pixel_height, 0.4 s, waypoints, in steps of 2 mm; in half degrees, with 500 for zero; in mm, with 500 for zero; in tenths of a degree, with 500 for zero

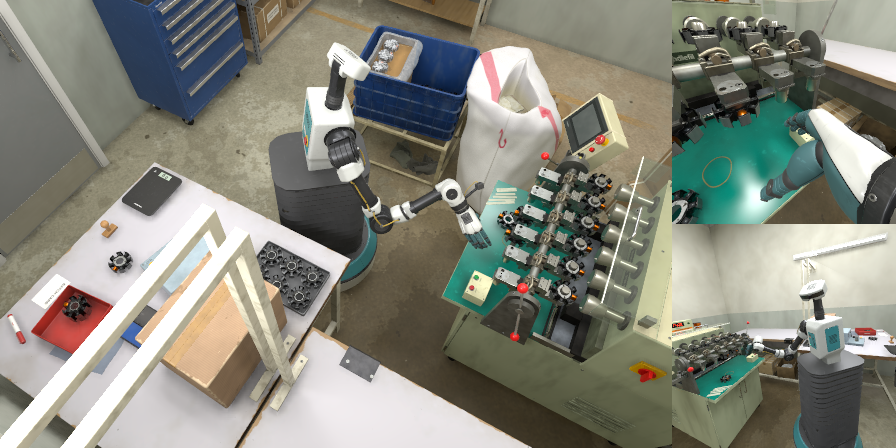R 578 1603 958, 59 81 3, 15 -7 -99, 96, tips 16 -12 123, 21 105 124, 4 106 125, -13 106 122, -28 104 103. Base. Camera 2469, 0 85 53, 100 0 0

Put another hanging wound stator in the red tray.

R509238437500503500500i500500500m500500500r500500500l500500500 B500500500
